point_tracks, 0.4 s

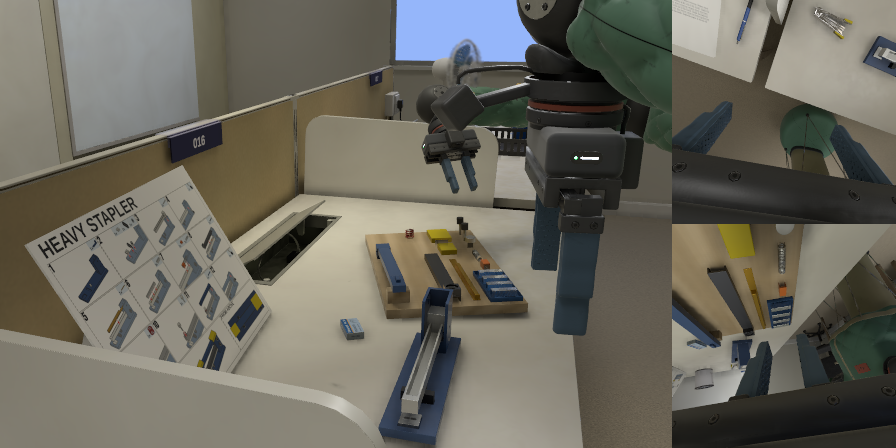R 263 -80 1342, 21 88 -43, 97 -14 18, 29. L 166 44 492, 1 96 30, 16 -29 94, 110. Camera 500, 0 -95 -30
0: (446.3, 136.5, 1.395)
1: (451.6, 185.8, 1.338)
2: (473.8, 182.7, 1.347)
10: (571.5, 122.1, 0.456)
11: (543.3, 252.4, 0.553)
12: (570.8, 318.4, 0.431)

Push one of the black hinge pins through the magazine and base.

0: (446.2, 152.2, 1.490)
1: (454.8, 195.6, 1.422)
2: (475.0, 192.7, 1.435)
10: (571.7, 122.0, 0.456)
11: (543.3, 252.3, 0.553)
12: (570.9, 318.3, 0.431)
